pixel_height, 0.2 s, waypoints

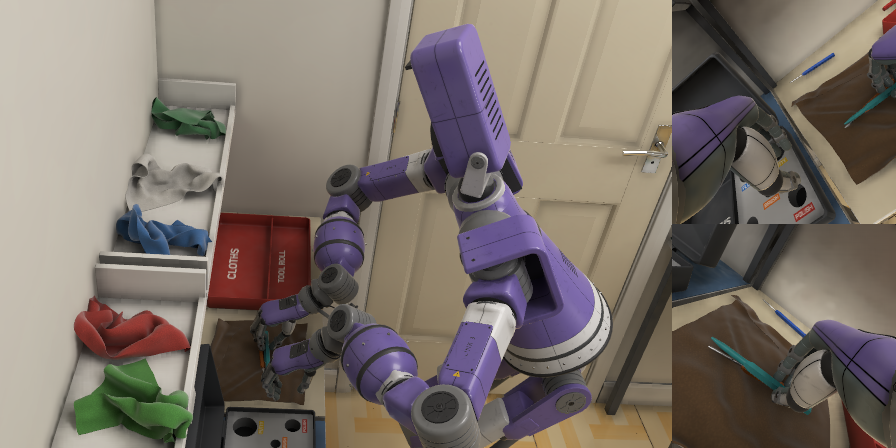R -34 1278 1266, -23 97 -3, -97 -24 -11, 7, tips 14 34 125, 22 57 126, 4 56 126, -12 52 121. L 20 1192 1068, 0 100 0, 100 0 -6, 30, tips 16 -24 125, 21 -69 125, 4 -69 125, -13 -70 122. Base. Camera 1305, 6 59 80, 100 -9 0

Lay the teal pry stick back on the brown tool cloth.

R268343028500498501493t502513496i499491497m500497498r499500500 L289385113t500500500i501500500m500500500r500500500 B500500500
